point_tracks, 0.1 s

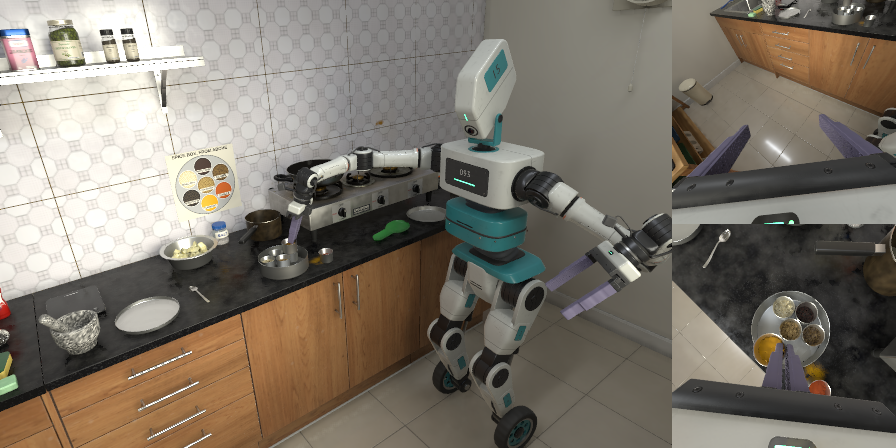R -168 58 1693, -25 86 44, 32 -35 88, 6. L 536 178 1064, -69 63 36, 19 -33 93, 128. Base. Camera 849, -6 -92 -40
0: (297.7, 210.6, 1.640)
1: (289.5, 239.5, 1.681)
2: (292.4, 236.9, 1.704)
10: (604.1, 267.4, 1.021)
11: (550.7, 283.2, 1.133)
12: (567.9, 313.0, 0.996)
base: (0.000, 0.000, 0.000)

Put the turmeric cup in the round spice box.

0: (297.7, 213.3, 1.642)
1: (289.9, 241.8, 1.686)
2: (292.1, 239.8, 1.704)
10: (604.2, 267.5, 1.021)
11: (550.8, 283.3, 1.133)
12: (568.0, 313.1, 0.995)
